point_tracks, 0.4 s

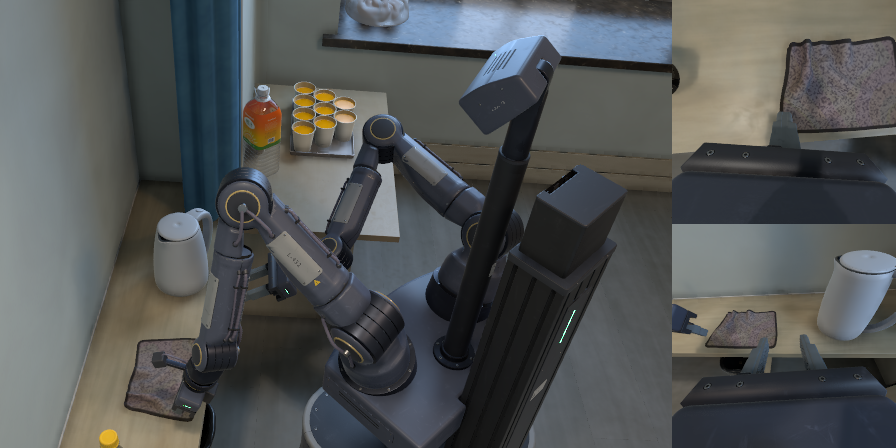R -208 144 1676, -91 35 21, -9 -68 73, 45. L -326 381 1553, -44 62 65, 15 -66 73, 0. Camera 1403, 9 -74 -67
0: (290.6, 269.4, 1.651)
1: (242.4, 298.0, 1.653)
2: (242.5, 276.7, 1.700)
10: (196.7, 378.3, 1.475)
11: (179.7, 402.2, 1.561)
12: (176.8, 410.3, 1.546)

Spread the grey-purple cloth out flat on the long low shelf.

0: (290.7, 269.4, 1.651)
1: (242.4, 298.0, 1.653)
2: (242.5, 276.6, 1.700)
10: (155.5, 363.9, 1.474)
11: (143.6, 391.4, 1.558)
12: (141.0, 399.4, 1.543)
